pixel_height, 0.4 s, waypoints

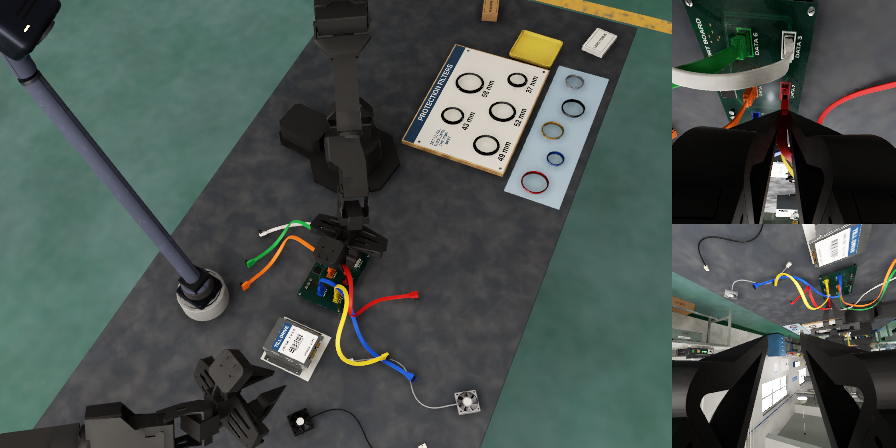R -172 1003 341, 63 57 53, -64 0 77, 29. L -68 1172 629, -14 95 -28, 90 0 -44, 5. Camera 1234, -6 85 53, 100 7 0

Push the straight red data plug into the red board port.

L344271048499500500495
